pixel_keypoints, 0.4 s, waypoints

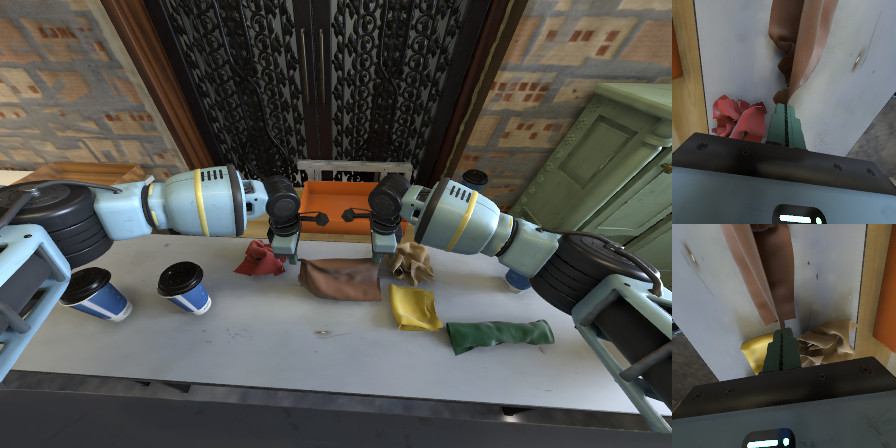R 109 91 602, 0 71 70, 5 -70 71, 2. L -114 94 603, 0 71 71, -4 71 -71, 2. Base. Head 3 45. Camera 629, 0 -71 -71

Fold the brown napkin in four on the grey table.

R548467429542529434541516446 L445466444451526447454513458 B500500500
